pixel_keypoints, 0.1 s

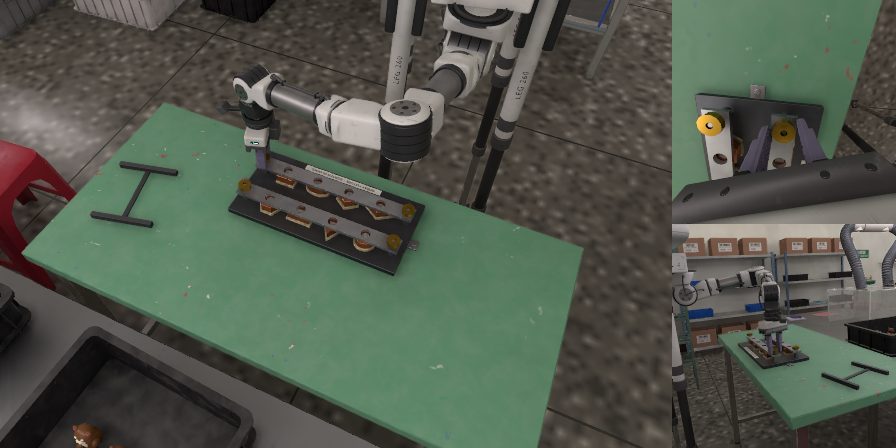R -173 -161 1292, -1 57 82, 10 -82 57, 36. Base. Camera 1023, 0 -58 -81

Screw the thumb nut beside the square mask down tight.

R422343501432411501424387499 B500500500
